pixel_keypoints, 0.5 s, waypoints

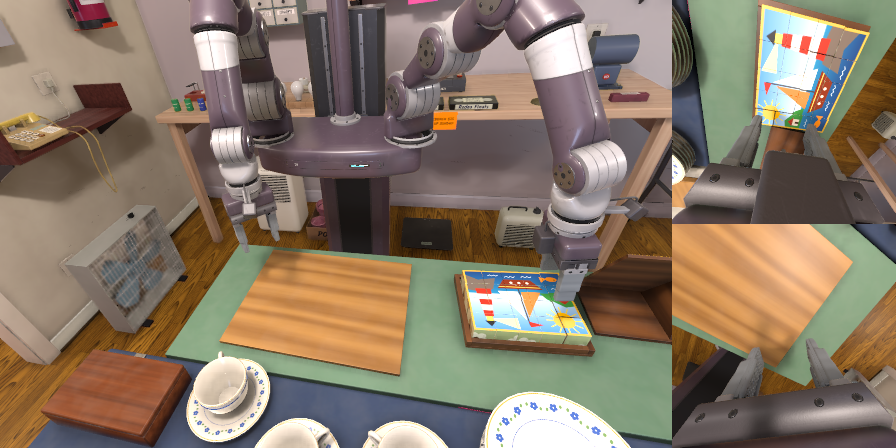R -169 34 749, 9 80 59, -88 35 -34, 60. L 388 96 592, 21 77 61, 14 -64 76, 60. Base. Camera 1357, -9 -80 -59

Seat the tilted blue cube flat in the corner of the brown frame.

R410453500 L701442545684506533698549532 B500500500
